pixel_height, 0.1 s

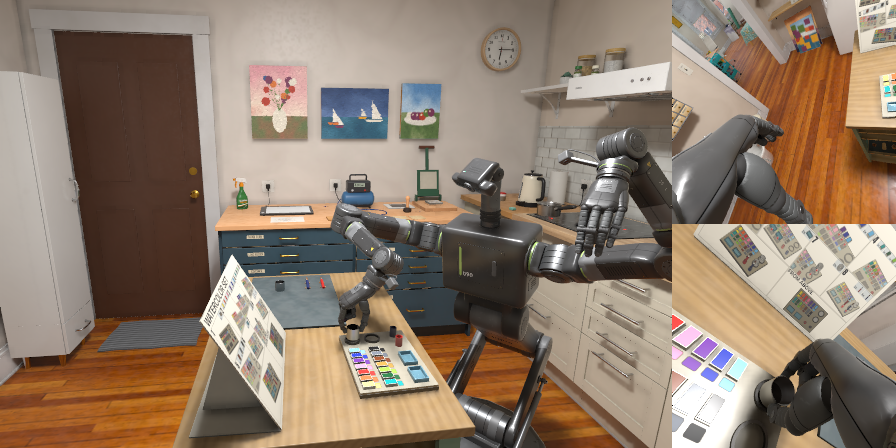R 51 574 1078, 0 100 0, -98 0 -18, 20, tips 15 23 124, 15 70 125, 6 45 63, -10 42 56, -22 42 51. L 534 235 816, 0 100 0, 67 0 74, 96, tips 15 12 123, 21 -106 124, 4 -106 125, -13 -107 122, -28 -104 102. Base. Camera 632, 0 23 97, 100 0 0

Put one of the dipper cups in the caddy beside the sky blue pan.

R351328055500501499485t501514497i502487497m500500500r500500501l500500500 L588242398500500500500 B500500500
